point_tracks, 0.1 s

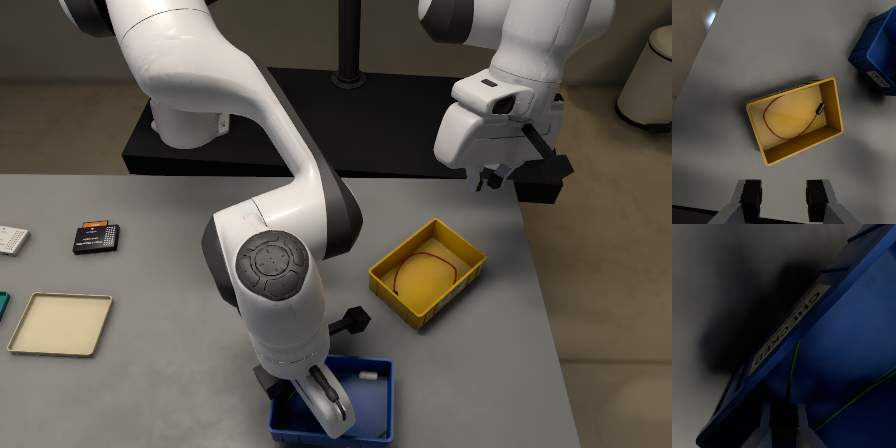R -46 211 706, 5 63 78, 58 62 -53, 0. L 210 -60 732, -18 84 51, -85 14 -51, 30. Camera 731, -1 -62 -79
0: (291.2, 339.3, 0.613)
1: (297.2, 373.8, 0.712)
2: (305.3, 385.2, 0.701)
10: (514.8, 97.3, 0.670)
11: (472.0, 181.6, 0.719)
12: (497.0, 178.3, 0.744)

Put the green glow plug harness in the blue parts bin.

0: (297.9, 347.8, 0.621)
1: (299.7, 380.4, 0.720)
2: (307.8, 391.9, 0.710)
10: (515.1, 97.4, 0.670)
11: (472.2, 181.7, 0.719)
12: (497.2, 178.4, 0.744)
